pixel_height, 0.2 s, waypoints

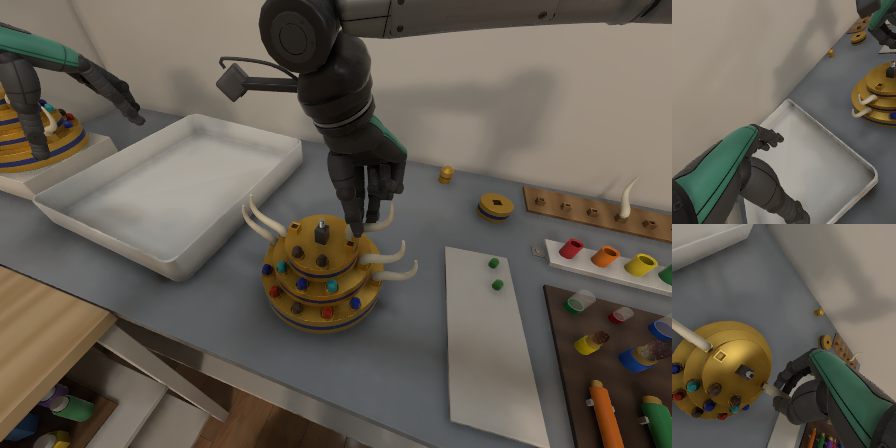R 35 251 248, 11 89 -45, 45 36 82, 6, tips 15 36 124, 24 57 125, 6 56 125, -10 43 56, -22 42 51. L -326 182 346, 0 100 0, -57 0 -82, 96, tips 15 12 123, 21 -106 124, 4 -106 125, -13 -107 122, -28 -104 102. Base. Head -3 31. Camera 405, 1 72 70, 100 -1 0

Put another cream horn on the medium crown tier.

R361225148498503498494t502521492i498490496m500490495r500500500l501499501 L090131223 B500500500
